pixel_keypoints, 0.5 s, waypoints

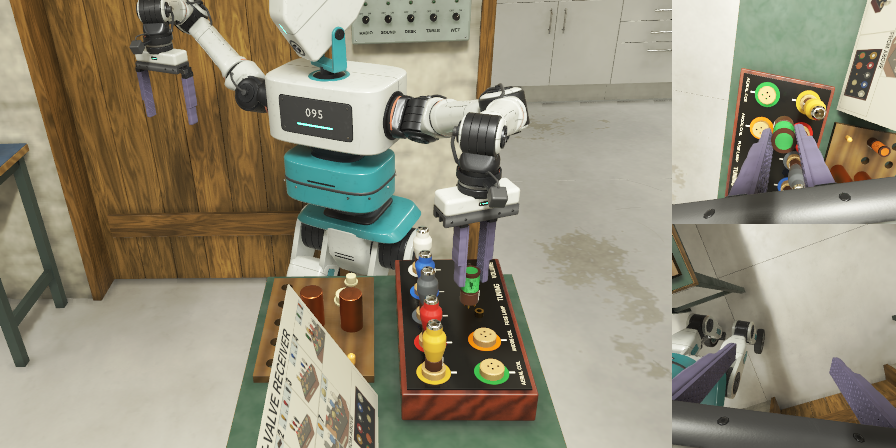R -416 -275 1685, 5 87 49, -87 -21 45, 128. L 230 88 1137, 4 87 50, -96 18 -23, 30. Base. Camera 1724, -5 -87 -50

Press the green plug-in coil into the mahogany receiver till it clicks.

R328267500358342500314331500 L664564521653652522663648517 B500500500
